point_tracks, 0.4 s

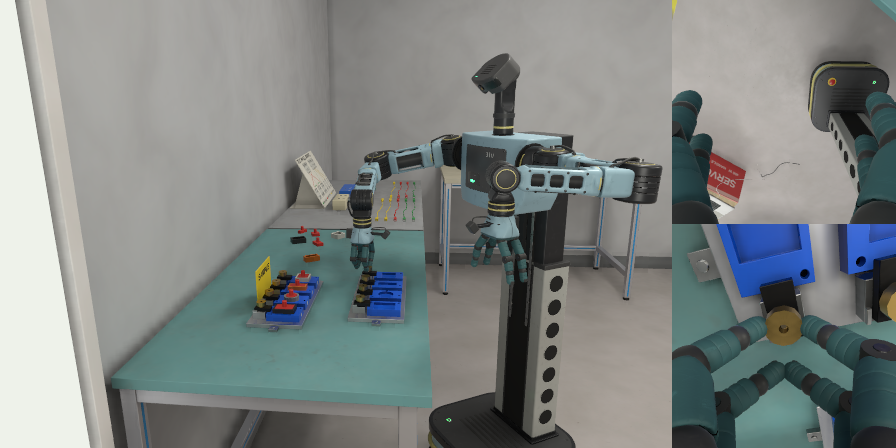R 87 137 1702, 2 97 25, -34 24 -91, 20, tips 18 -18 130, 19 18 131, -19 7 126, -19 -6 126. L 383 106 1234, 3 97 25, -37 -22 90, 112, tips 19 66 131, 19 -66 131, -19 -66 131, -19 66 131. Base. Camera 621, -3 -97 -25
0: (361.3, 229.4, 1.673)
1: (363.6, 263.0, 1.721)
2: (359.9, 266.9, 1.684)
3: (0.018, -0.018, 0.130)
4: (0.019, 0.018, 0.131)
5: (-0.019, 0.007, 0.126)
6: (-0.019, -0.006, 0.126)
10: (499.5, 218.7, 1.204)
11: (479.6, 259.9, 1.294)
12: (516.0, 276.6, 1.175)
13: (0.019, 0.066, 0.131)
14: (0.019, -0.066, 0.131)
15: (-0.019, -0.066, 0.131)
16: (-0.019, 0.066, 0.131)
base: (0.000, 0.000, 0.000)

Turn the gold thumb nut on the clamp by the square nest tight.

0: (365.8, 228.1, 1.685)
1: (370.2, 263.2, 1.715)
2: (362.6, 263.6, 1.713)
3: (0.018, -0.006, 0.126)
4: (0.019, -0.001, 0.123)
5: (-0.019, 0.001, 0.123)
6: (-0.019, 0.000, 0.123)
10: (499.6, 218.7, 1.204)
11: (479.8, 259.9, 1.294)
12: (516.1, 276.7, 1.175)
